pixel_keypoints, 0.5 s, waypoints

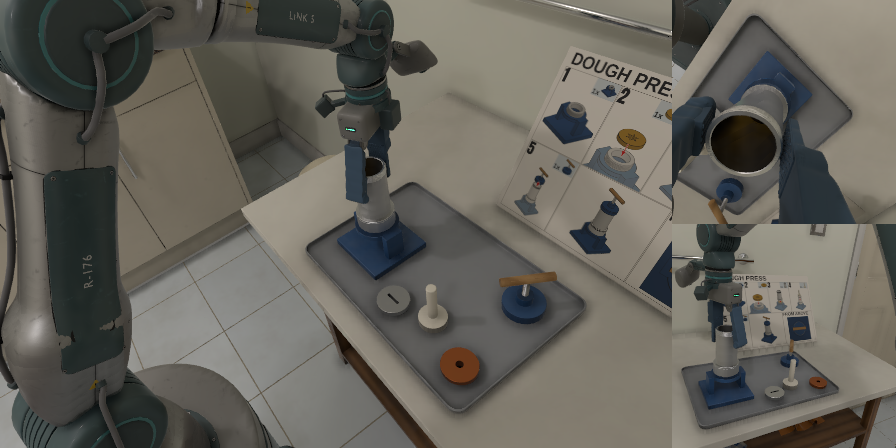R 73 -90 808, 18 70 69, 49 -67 55, 68. Camera 676, -18 -69 -70

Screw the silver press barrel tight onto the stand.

R512335501539442498509408507
